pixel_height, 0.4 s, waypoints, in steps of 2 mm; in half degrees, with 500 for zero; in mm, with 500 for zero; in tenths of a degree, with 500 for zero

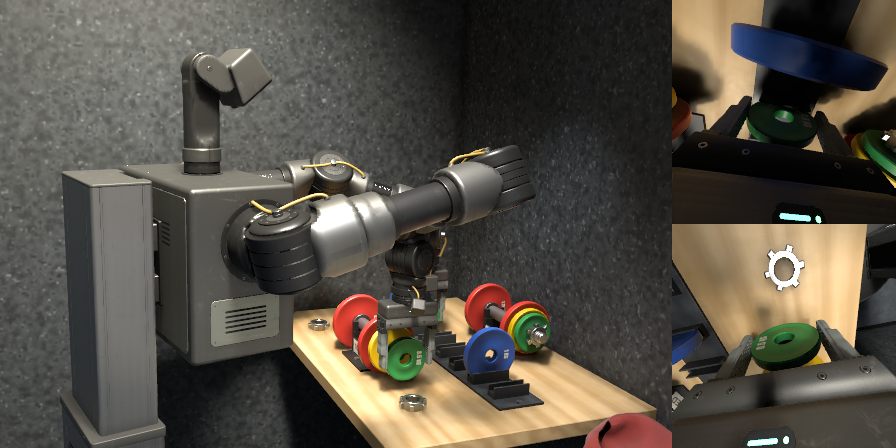R 148 520 1347, 0 100 0, -94 0 -34, 86. L 220 540 1681, 0 100 0, 94 0 35, 86. Base. Camera 1436, 0 18 98, 100 -2 0

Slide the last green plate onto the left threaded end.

R405358459500500500490 L407300469500500500490 B500500500
